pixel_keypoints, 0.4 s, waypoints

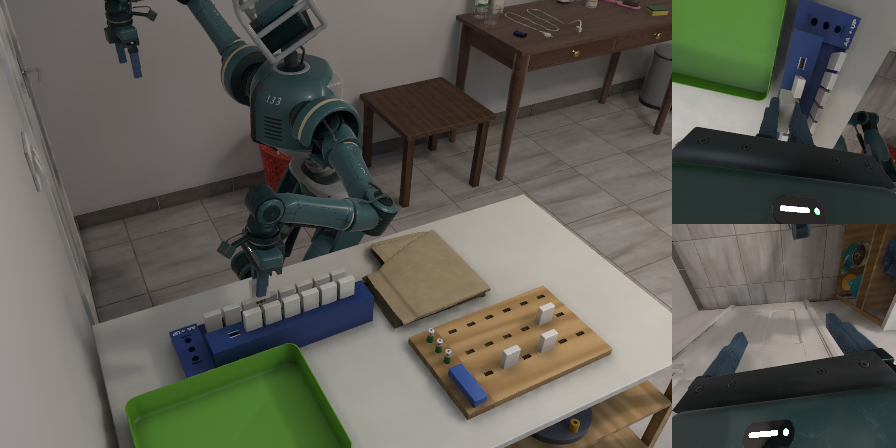R -578 -444 1760, -1 79 61, 56 51 -65, 110. L -161 133 1315, -12 82 57, -45 -55 70, 15. Base. Camera 1141, 0 -79 -61

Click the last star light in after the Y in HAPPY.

R286200500 L396554529394614524397624532 B500500500
